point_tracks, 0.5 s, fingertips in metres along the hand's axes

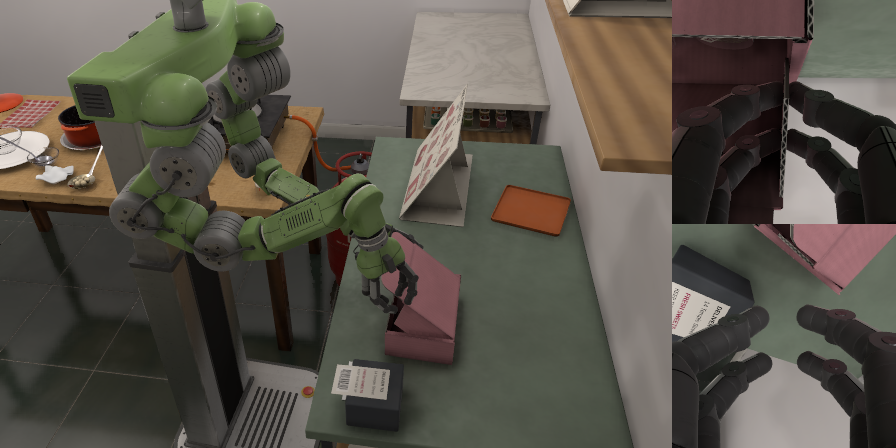R 123 155 1236, 33 80 50, 85 -48 20, 17, tips 18 -17 146, 18 16 146, -18 17 147, -18 -17 146. L 202 92 1491, 87 49 11, 24 -60 76, 0, tips 19 7 146, 18 -5 146, -18 -6 146, -18 6 146. Base. Camera 1098, -4 -79 -61
0: (377.6, 253.1, 1.176)
1: (387.2, 302.6, 1.233)
2: (402.2, 293.5, 1.240)
3 thumb: (0.018, -0.017, 0.146)
4 index: (0.018, 0.016, 0.146)
5 middle: (-0.018, 0.017, 0.147)
6 ring: (-0.018, -0.017, 0.146)
10: (374.7, 236.3, 1.478)
11: (416.6, 257.2, 1.499)
12: (415.5, 262.3, 1.484)
13 thumb: (0.019, 0.007, 0.146)
14 index: (0.018, -0.005, 0.146)
15 middle: (-0.018, -0.006, 0.146)
16 ring: (-0.018, 0.006, 0.146)
base: (0.000, 0.000, 0.000)

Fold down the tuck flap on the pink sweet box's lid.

0: (389.1, 217.8, 1.244)
1: (393.5, 262.8, 1.314)
2: (410.3, 260.8, 1.303)
3 thumb: (0.018, -0.018, 0.146)
10: (374.9, 236.5, 1.479)
11: (416.9, 257.3, 1.500)
12: (415.7, 262.5, 1.484)
13 thumb: (0.019, -0.017, 0.131)
14 index: (0.018, 0.033, 0.118)
15 middle: (-0.018, 0.029, 0.121)
16 ring: (-0.018, -0.028, 0.122)
